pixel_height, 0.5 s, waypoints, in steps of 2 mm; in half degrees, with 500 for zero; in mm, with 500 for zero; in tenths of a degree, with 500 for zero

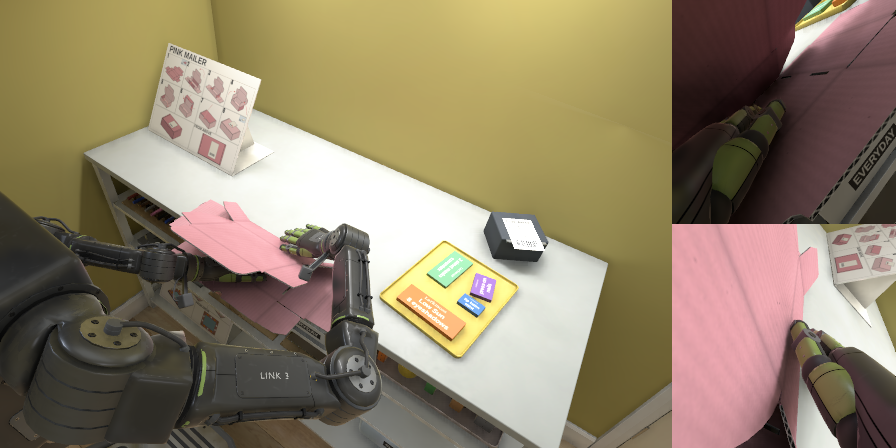R -10 742 669, 4 98 19, -69 -11 71, 26, tips 52 108 70, 27 144 97, 5 154 102, -17 142 101, -40 123 85. L -173 791 630, 31 94 17, -82 35 -45, 29, tips 55 -104 75, 27 -143 97, 4 -154 102, -18 -144 98, -39 -120 89. Base. Camera 1565, 4 67 74, 100 -7 0

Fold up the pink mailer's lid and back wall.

R310267406498500494510t510489511i499500499m500500500r500503496l500500499 L242291380496500506485t500500500i500505505m502512512r501508508l500500499 B500500500
